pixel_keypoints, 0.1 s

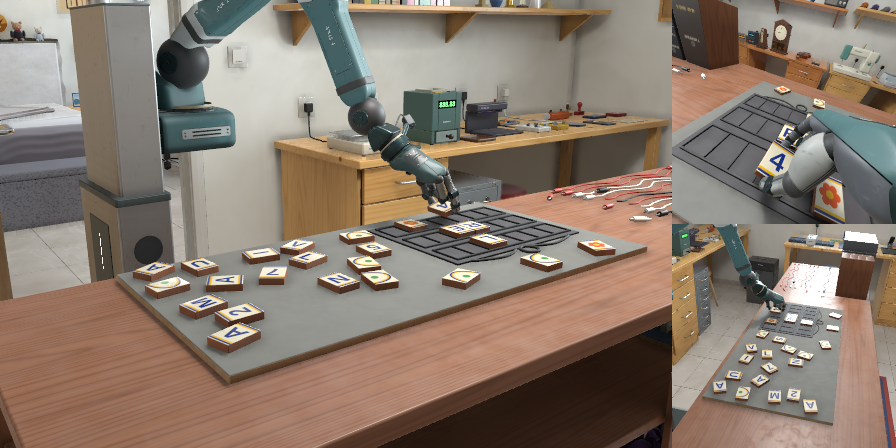R 218 -39 1369, 39 78 49, 57 21 -79, 35, tips 17 12 124, 15 78 126, 6 45 63. Base. Camera 384, -1 -96 -27

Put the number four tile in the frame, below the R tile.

R586398500598468496611474505t499509499i500491499m500500500 B500500500
